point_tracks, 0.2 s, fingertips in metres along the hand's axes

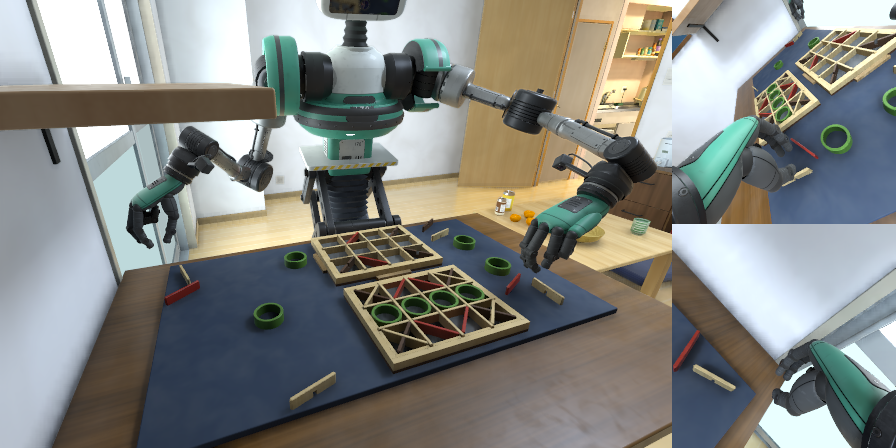R -379 32 703, -6 93 35, -81 16 -57, 19, tips 15 30 124, 24 64 125, 6 64 126, -10 40 66, -21 40 59. L 377 72 611, -8 92 38, 94 -5 32, 18, tips 15 -30 124, 24 -64 125, 6 -64 125, -10 -40 66, -21 -39 60. Base. Camera 384, -1 -92 -40
0: (149.0, 183.2, 0.661)
1: (166.9, 236.6, 0.714)
2: (146.5, 240.0, 0.692)
3 thumb: (0.015, 0.030, 0.124)
4 index: (0.024, 0.064, 0.125)
5 middle: (0.006, 0.064, 0.126)
6 ring: (-0.010, 0.040, 0.066)
7 little: (-0.021, 0.040, 0.059)
10: (561.0, 200.1, 0.566)
11: (546.7, 260.8, 0.618)
12: (531.3, 262.6, 0.605)
13 thumb: (0.015, -0.030, 0.124)
14 index: (0.024, -0.064, 0.125)
15 middle: (0.006, -0.064, 0.125)
16 ring: (-0.010, -0.040, 0.066)
17 little: (-0.021, -0.039, 0.060)
base: (0.000, 0.000, 0.000)

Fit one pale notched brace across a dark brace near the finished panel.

0: (148.9, 183.2, 0.661)
1: (166.9, 236.6, 0.715)
2: (146.3, 240.1, 0.692)
4 index: (0.023, 0.064, 0.125)
5 middle: (0.006, 0.064, 0.125)
7 little: (-0.021, 0.039, 0.059)
10: (570.7, 206.3, 0.561)
11: (556.4, 266.9, 0.613)
12: (539.8, 268.5, 0.602)
14 index: (0.024, -0.063, 0.125)
17 little: (-0.021, -0.039, 0.059)
